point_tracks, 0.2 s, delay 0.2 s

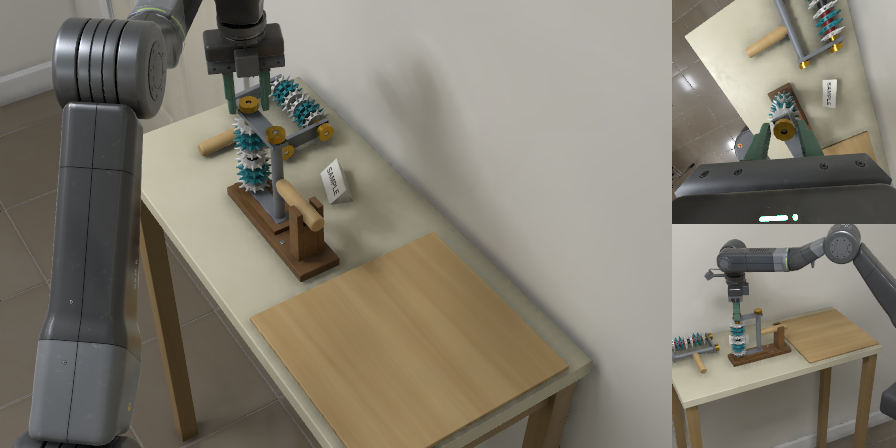R -131 -182 1489, 1 72 70, 98 -13 12, 38. Camera 1102, 0 -72 -70
0: (241.8, 33.5, 1.405)
1: (228.1, 103.7, 1.485)
2: (266.7, 99.4, 1.493)

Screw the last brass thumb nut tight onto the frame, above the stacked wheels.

0: (241.8, 33.5, 1.405)
1: (232.5, 110.0, 1.474)
2: (262.1, 93.4, 1.503)
